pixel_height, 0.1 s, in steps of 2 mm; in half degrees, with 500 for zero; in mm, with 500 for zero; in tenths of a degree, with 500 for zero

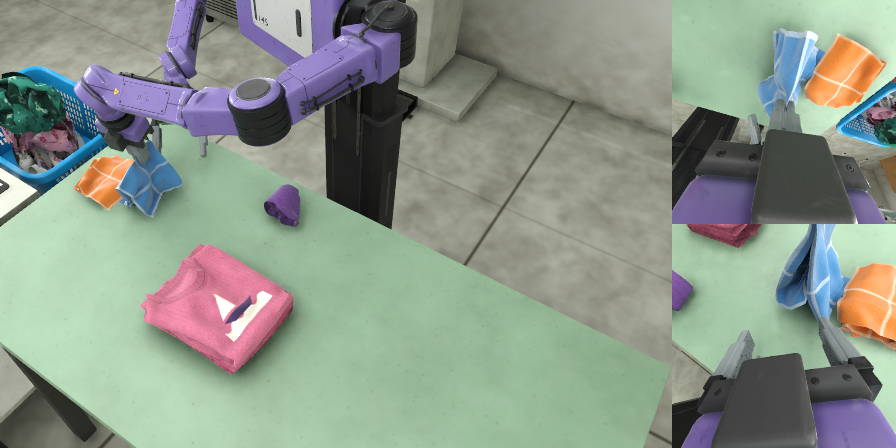R -366 991 1065, 5 58 -81, -100 0 -6, 94. L -418 911 970, 7 98 20, -93 0 36, 3. Base. Camera 1835, 0 76 65, 100 0 0

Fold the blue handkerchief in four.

R179151423500502500484 L140155462500500500497 B500500500
